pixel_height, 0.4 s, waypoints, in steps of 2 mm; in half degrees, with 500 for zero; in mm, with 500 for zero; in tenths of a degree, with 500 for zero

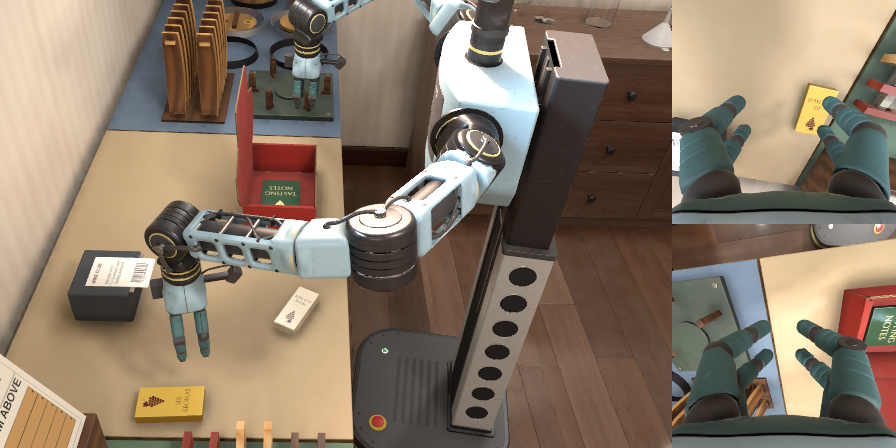R -29 841 1425, 1 100 9, -8 9 -99, 26, tips 19 -21 131, 19 21 131, -19 21 131, -19 -21 131. L -198 863 709, 0 100 1, 27 1 -96, 80, tips 19 48 131, 19 -48 131, -19 -47 131, -19 48 131. Base. Camera 1803, 3 66 75, 100 -5 0

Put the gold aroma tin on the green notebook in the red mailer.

R306098481500500500499t500500500i500500500m500500500r500499500 L160381447498523501501i500500500m500500500r500501500
